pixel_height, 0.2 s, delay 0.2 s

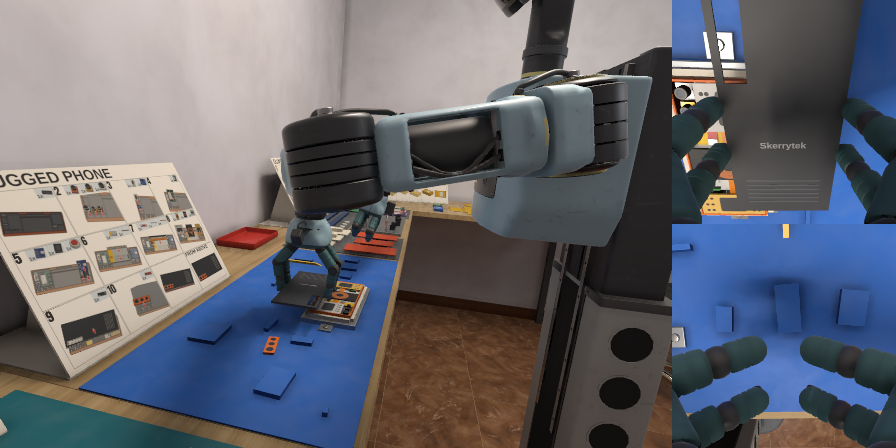R 80 240 941, -25 97 6, 24 0 97, 17, tips 19 -17 109, 19 17 109, -19 17 110, -19 -18 109. L -41 266 675, -1 100 0, -98 -1 21, 76, tips 19 45 131, 19 -47 131, -19 -46 131, -19 46 131. Base. Camera 326, 1 21 98, 100 -6 0

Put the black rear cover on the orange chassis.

R360239086t500500500i500500500m500500501r500500500 L339285044500505499485t500491500i500516500m500516500r500486500 B500500500
